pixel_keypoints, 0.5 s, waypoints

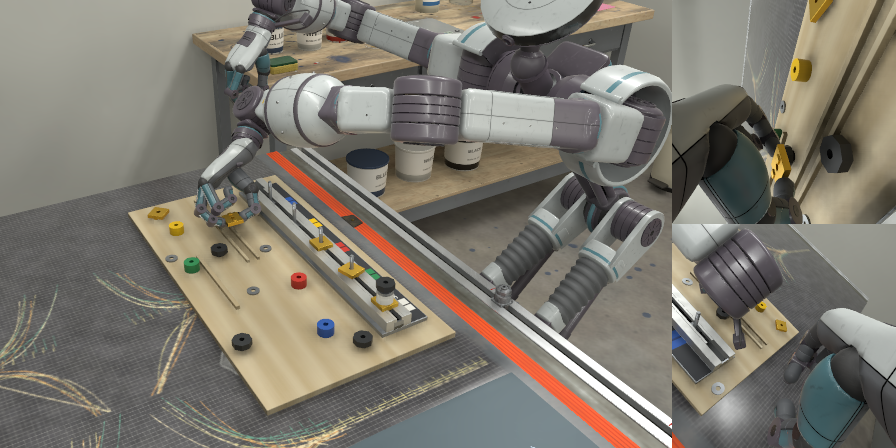R -202 -281 1676, -2 86 52, -63 39 -67, 10, tips 24 37 133, 26 79 135, 9 55 92. L -205 0 1462, 31 94 -17, 88 -21 42, 15, tips 24 -33 133, 26 -82 135, 9 -56 79. Base. Camera 806, 1 -86 -52

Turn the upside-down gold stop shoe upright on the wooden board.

R410244501416316499409321502t500499500i500500500m500500500 L391411462407498480398501485t500495498i501507497m500500500 B500500500
